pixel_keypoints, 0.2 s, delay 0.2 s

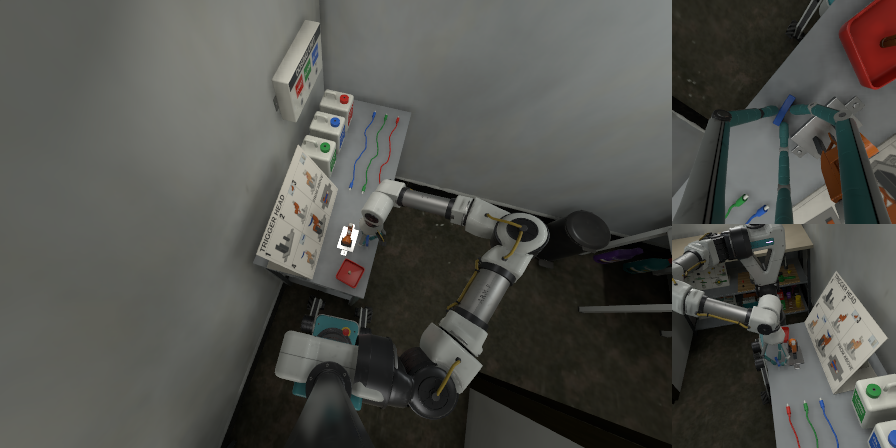R 127 59 1020, 1 36 93, -100 -8 4, 22, tips 0 -17 200, 16 9 199, -15 9 199. Camera 987, 0 -36 -93

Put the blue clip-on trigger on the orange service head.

R533506503532520503525520502t500503500i495497500m505497500
